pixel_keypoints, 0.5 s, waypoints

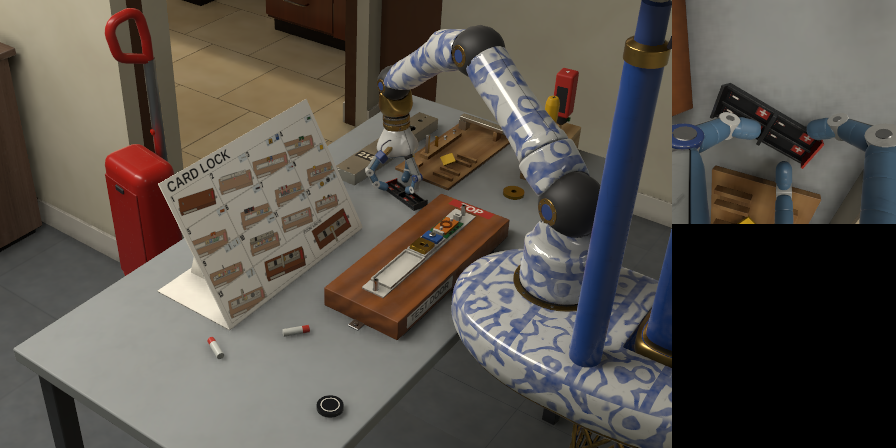R 144 -83 2139, 8 88 47, -56 -35 75, 51, tips 0 -34 134, 29 17 134, -29 17 134. Base. Camera 1151, 0 -83 -56

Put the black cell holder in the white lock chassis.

R560378502571456504554443501t500505498i496497498m504498498
